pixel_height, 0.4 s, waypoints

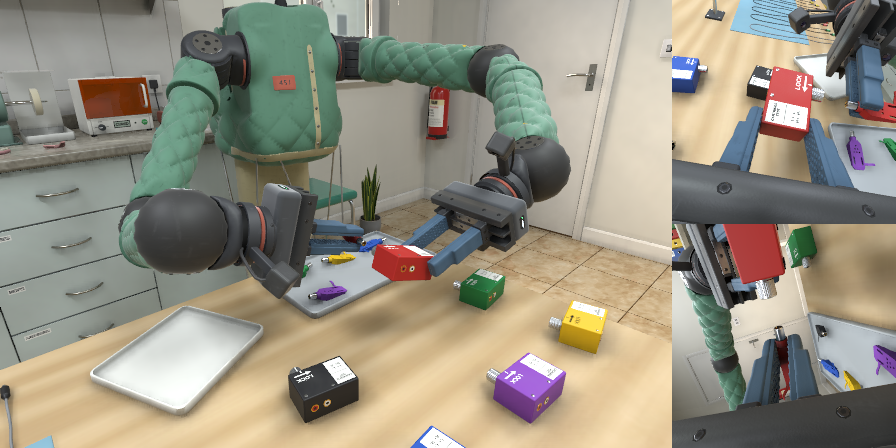R 13 209 487, 82 27 50, -23 96 -14, 10. L 99 217 444, -79 37 -49, -53 0 85, 40. Camera 320, -1 36 93, 100 3 0

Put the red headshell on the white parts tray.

R320240115485500523491 L424284074511474488460
